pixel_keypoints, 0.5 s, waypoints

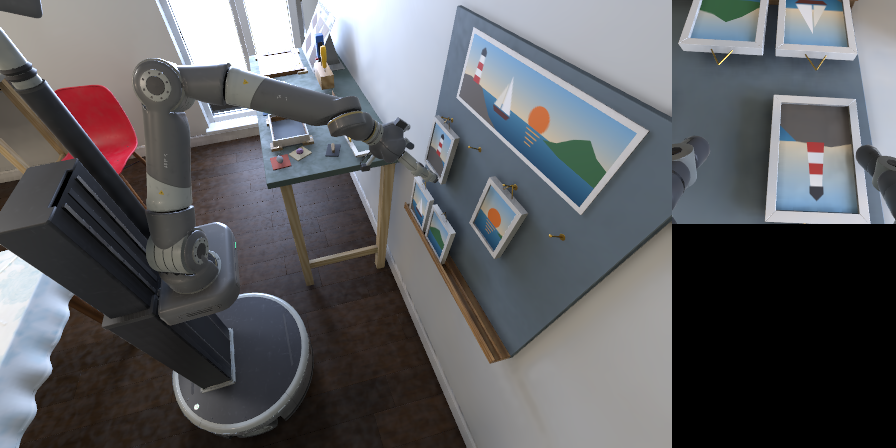R 238 -184 878, 79 24 57, -24 -73 64, 131, tips 0 -78 175, 30 124 157, 0 76 178, -30 124 157. Base. Camera 1631, -6 -65 -76

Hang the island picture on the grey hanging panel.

R561472540600513537579462527t500499500i500500500m500500500r500500500 B500500500
